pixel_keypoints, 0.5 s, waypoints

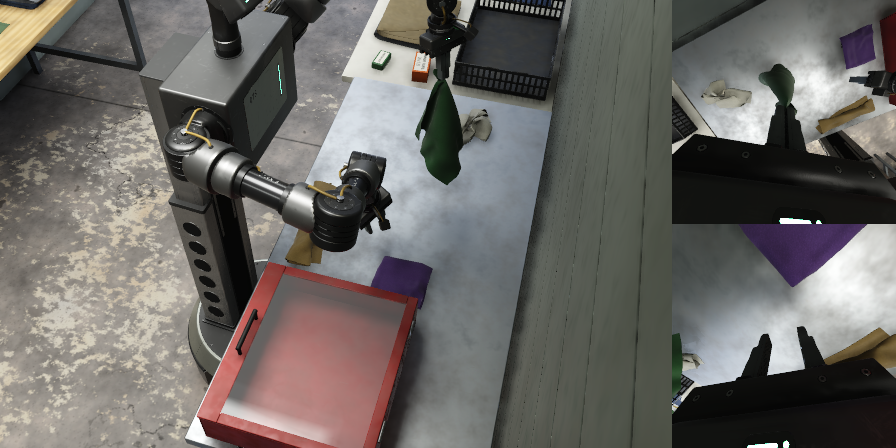R 105 -1 1863, 19 44 88, -73 66 -17, 37. L 273 -383 1778, 12 74 66, -81 46 -36, 2. Base. Camera 1545, -3 -64 -77

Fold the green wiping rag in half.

R532466497548483498530502500 L604210500603276501608273499 B500500500
